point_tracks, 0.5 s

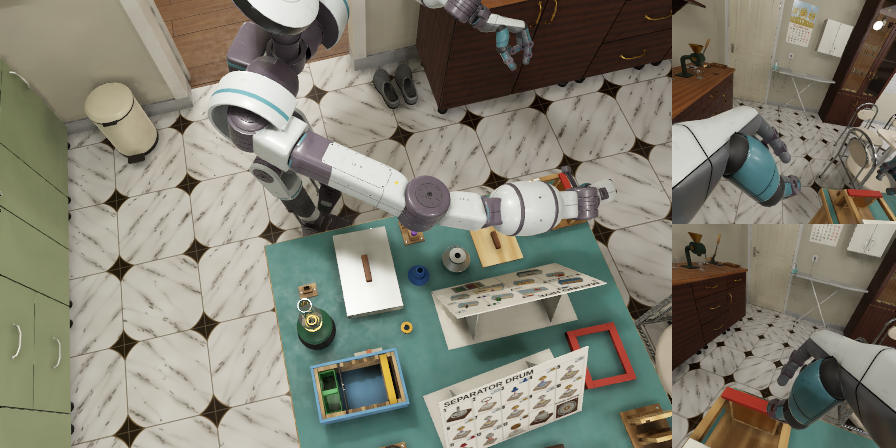R 765 -92 1605, 2 5 100, 97 -24 0, 6, tips 30 37 154, 30 83 155, 8 43 95. L 566 -508 1616, 36 85 39, -90 42 -9, 6, tips 29 -36 154, 30 -81 155, 7 -43 95. Base. Camera 1661, -7 -39 -92
0: (601.4, 188.6, 1.485)
1: (578.0, 194.2, 1.605)
2: (586.2, 192.2, 1.605)
3: (0.030, 0.037, 0.154)
4: (0.030, 0.083, 0.155)
5: (0.008, 0.043, 0.095)
10: (507.7, 21.7, 1.570)
11: (512.9, 61.8, 1.615)
12: (520.1, 58.5, 1.618)
13: (0.029, -0.036, 0.154)
14: (0.030, -0.081, 0.155)
15: (0.007, -0.043, 0.095)
base: (0.000, 0.000, 0.000)

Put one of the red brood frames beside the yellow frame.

0: (599.1, 187.9, 1.496)
1: (576.5, 193.5, 1.616)
2: (583.9, 191.6, 1.616)
4: (0.030, 0.080, 0.155)
10: (507.7, 21.7, 1.570)
11: (512.9, 61.8, 1.615)
12: (520.1, 58.6, 1.618)
13: (0.030, -0.036, 0.154)
15: (0.007, -0.043, 0.096)
